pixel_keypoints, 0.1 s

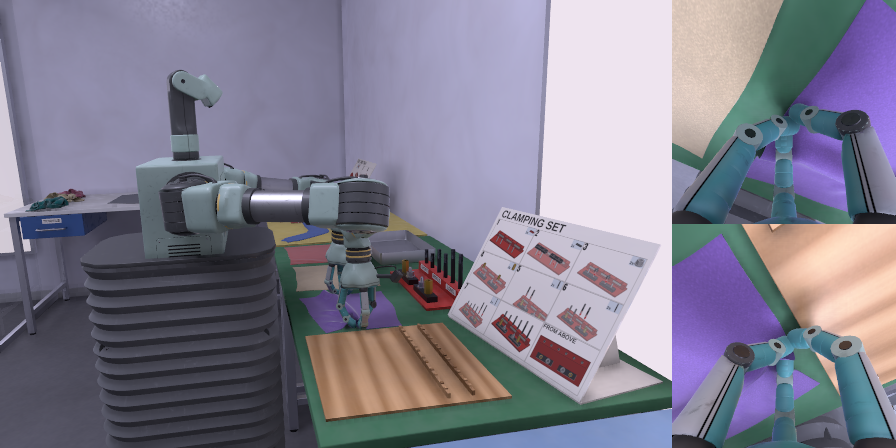R 61 236 1175, 5 99 9, -77 10 -63, 6, tips 0 3 143, 10 6 144, -16 10 143. L 19 188 1407, 1 95 32, 94 10 -33, 12, tips 0 14 144, -9 4 141, -16 -9 143. Base. Camera 486, -3 -98 -20

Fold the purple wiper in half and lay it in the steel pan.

R522573500528645498521648502t500507495i489493493m510493495 L505538500510598501501595499t500500502i509496506m499499503 B500500500
